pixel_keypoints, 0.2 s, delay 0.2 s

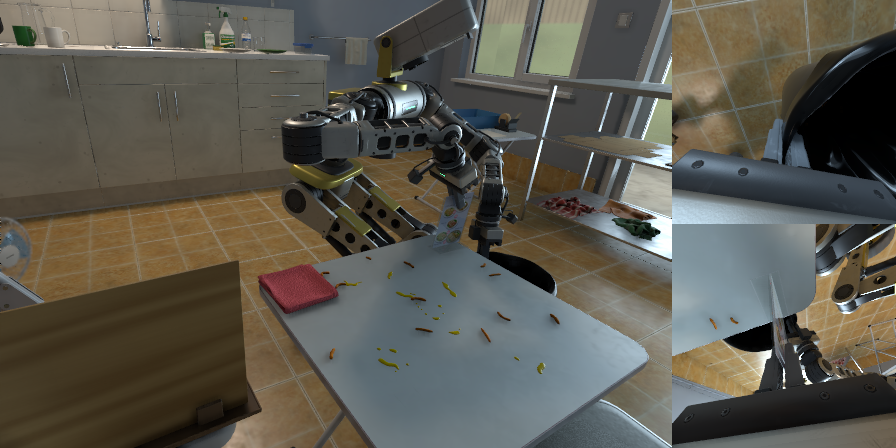R 294 -53 973, 35 66 67, -47 -49 73, 5. L 429 115 1196, -3 95 30, 9 30 -95, 6. Base. Camera 1012, 4 -91 -41

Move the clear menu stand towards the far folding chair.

R613397492624458495619453490 L649498501644558503642555496
